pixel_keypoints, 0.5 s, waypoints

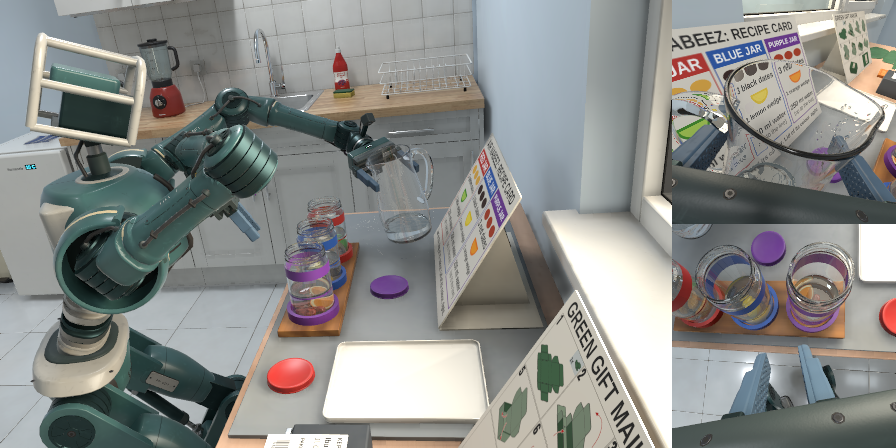R -170 14 1130, 57 73 37, 12 38 -92, 31. L 137 -111 1277, 52 55 -65, -85 43 -31, 101. Base. Camera 637, -12 -91 -39

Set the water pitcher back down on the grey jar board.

R378443499417502499417516499 L519396506550434513573408544 B500500500
